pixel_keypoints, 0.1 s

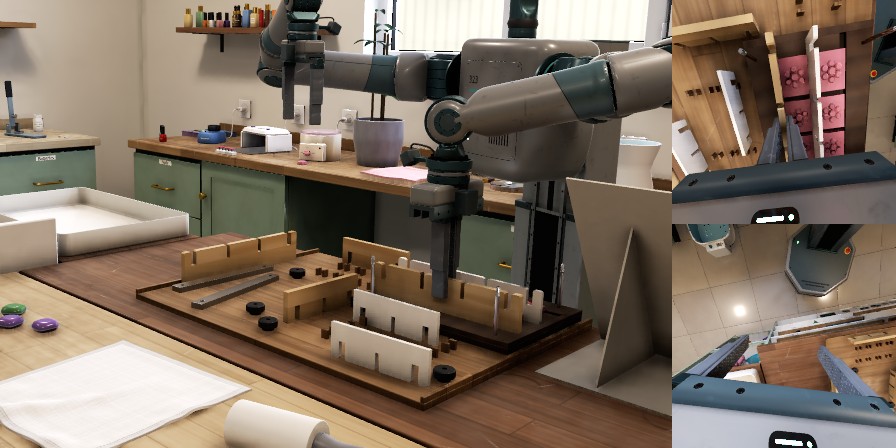R -77 -238 1826, -3 98 21, 46 20 -86, 128. L 166 99 1270, -2 98 20, 68 -14 72, 10. Base. Camera 425, 3 -98 -21

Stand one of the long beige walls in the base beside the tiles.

R465257500451335500479343500 L610485500609597498602600503 B500500500
